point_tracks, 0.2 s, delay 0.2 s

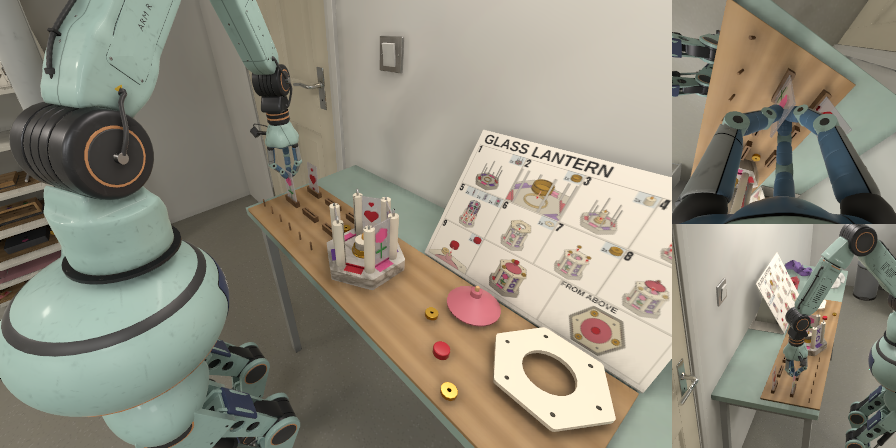R -140 -150 921, 8 81 58, 82 -39 43, 0, tips 0 -9 146, 5 4 146, -5 4 146. Base. Camera 513, -7 -81 -58
0: (280.1, 131.8, 0.852)
1: (284.3, 173.0, 0.917)
2: (290.3, 170.8, 0.926)
3: (0.000, -0.009, 0.146)
4: (0.005, 0.004, 0.146)
5: (-0.005, 0.004, 0.146)
base: (0.000, 0.000, 0.000)

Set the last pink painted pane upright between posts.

0: (276.7, 101.4, 0.794)
1: (276.4, 148.9, 0.855)
2: (292.8, 144.2, 0.874)
3: (0.000, 0.015, 0.130)
4: (-0.024, -0.014, 0.119)
5: (0.022, -0.013, 0.121)
